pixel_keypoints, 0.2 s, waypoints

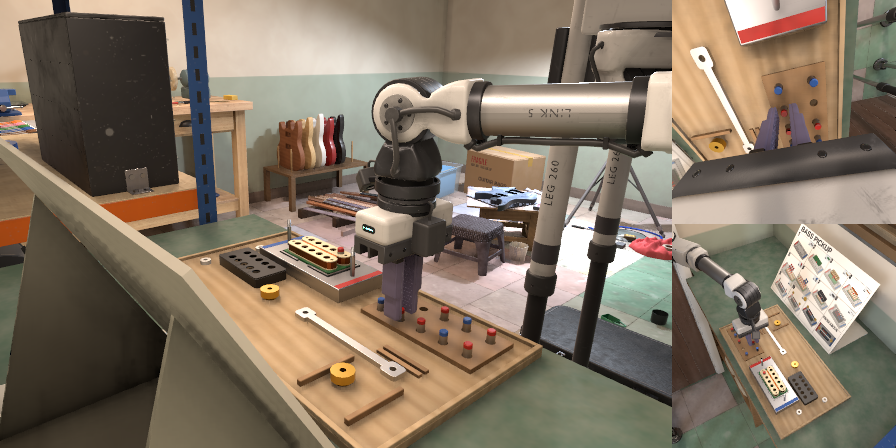R 76 95 597, -1 95 32, 77 -20 61, 16. Camera 316, 1 -95 -32

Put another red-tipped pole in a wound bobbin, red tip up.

R569473501558622508570615492
